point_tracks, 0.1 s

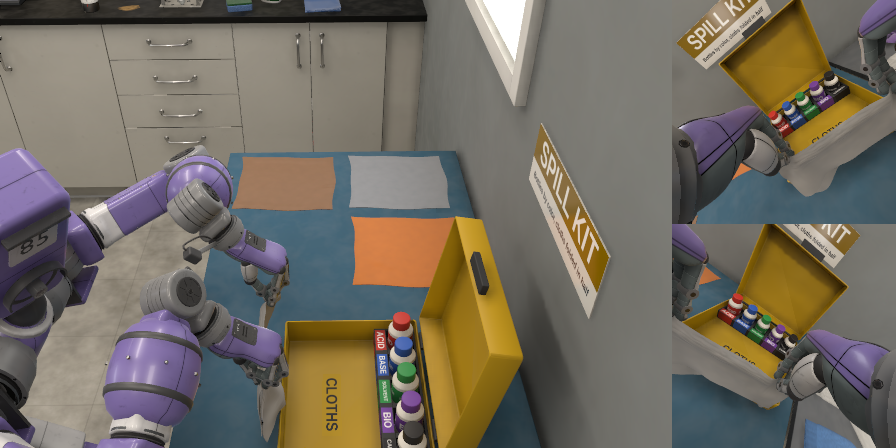R -119 243 1049, 1 78 62, 100 -1 1, 0, tips 15 44 123, 24 55 125, 6 55 124, -10 43 56. L -122 131 1191, 1 78 62, -100 1 0, 0, tips 14 -47 121, 23 -53 126, 3 -47 123, -12 -47 122. Base. Camera 1838, 0 -78 -62
0: (253.4, 324.4, 0.974)
1: (253.3, 376.9, 1.048)
2: (266.0, 376.7, 1.049)
3: (0.015, 0.044, 0.123)
4: (0.024, 0.055, 0.125)
5: (0.006, 0.055, 0.124)
6: (-0.010, 0.043, 0.056)
10: (261.6, 245.2, 1.116)
11: (261.3, 296.2, 1.191)
12: (272.5, 296.0, 1.191)
13: (0.014, -0.047, 0.121)
14: (0.023, -0.053, 0.126)
15: (0.003, -0.047, 0.123)
16: (-0.012, -0.047, 0.122)
base: (0.000, 0.000, 0.000)

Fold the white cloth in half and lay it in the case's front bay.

0: (249.7, 329.9, 0.983)
1: (249.5, 381.6, 1.057)
2: (262.2, 381.5, 1.057)
3: (0.017, 0.060, 0.116)
4: (0.022, 0.046, 0.121)
5: (0.006, 0.047, 0.120)
10: (257.9, 250.6, 1.123)
11: (257.3, 301.0, 1.198)
12: (268.4, 300.8, 1.198)
13: (0.020, -0.072, 0.107)
14: (0.018, -0.027, 0.114)
15: (0.005, -0.041, 0.120)
16: (-0.012, -0.048, 0.122)
